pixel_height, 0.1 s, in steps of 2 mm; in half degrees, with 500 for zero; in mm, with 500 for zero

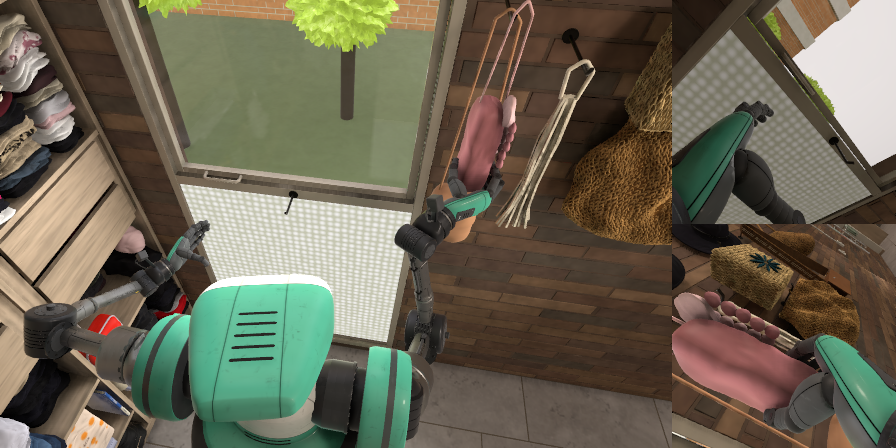R 287 567 672, 17 -18 97, 98 1 -18, 56, tips 15 11 125, 20 82 125, 4 82 125, -12 80 122, -27 82 109. L -393 998 819, 98 0 21, 21 0 -98, 96, tips 15 36 106, 21 -130 107, 4 -130 108, -13 -130 105, -30 -123 86. Camera 2003, 0 74 67, 100 0 0

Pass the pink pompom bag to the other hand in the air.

R450171710500494500485t501536491i500478496m501491498r500494499l500500500 L210241503t500493507i500509507m500508507r500508507l502508508
